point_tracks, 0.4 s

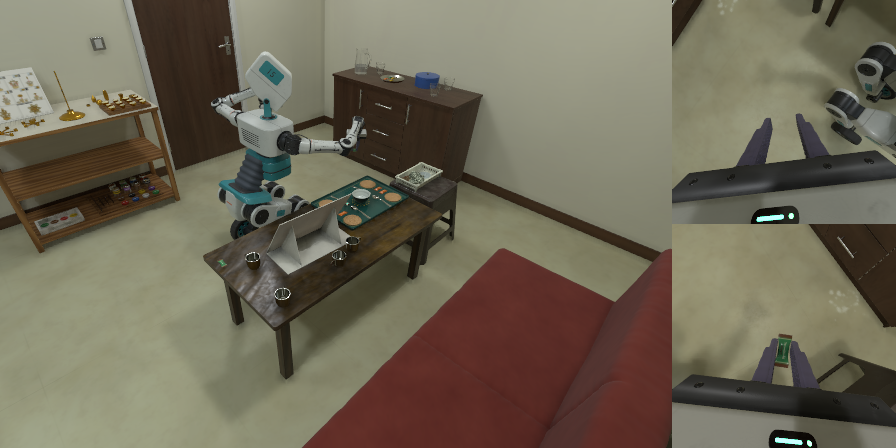R 128 -526 2647, -5 50 86, 100 -3 8, 24. L -440 -688 2660, 24 78 57, 0 59 -81, 45. Base. Camera 1245, 2 -81 -59
0: (355.1, 135.5, 2.543)
1: (350.3, 147.6, 2.645)
2: (356.5, 147.5, 2.648)
10: (266.2, 108.4, 2.591)
11: (271.5, 126.5, 2.634)
12: (272.7, 123.0, 2.686)
base: (0.000, 0.000, 0.000)

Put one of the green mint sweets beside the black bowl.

0: (355.1, 135.5, 2.542)
1: (351.9, 147.5, 2.645)
2: (354.8, 147.5, 2.647)
base: (-0.001, 0.000, -0.060)
